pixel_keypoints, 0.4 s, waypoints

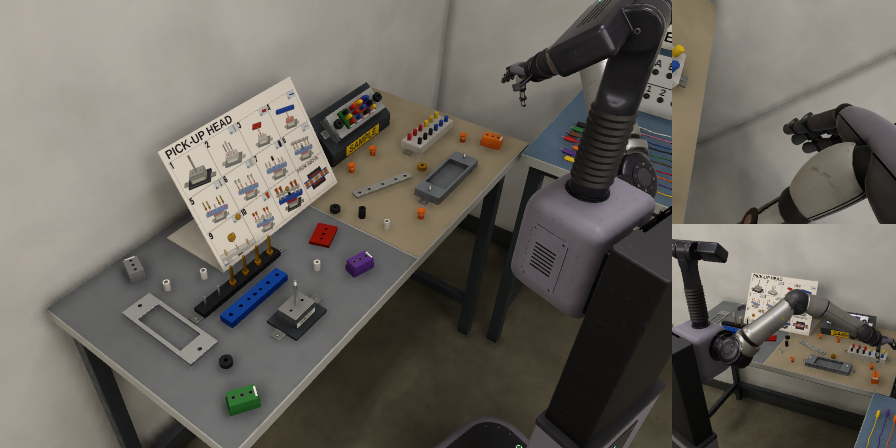R 487 -363 1679, 7 56 83, -34 -76 55, 81, tips 13 -10 103, 18 89 104, 3 90 105, -11 90 102. Base. Camera 1833, 0 -76 -65

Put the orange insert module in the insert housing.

R665262523659332518658297521t500500500i500500500m500500500r500500500
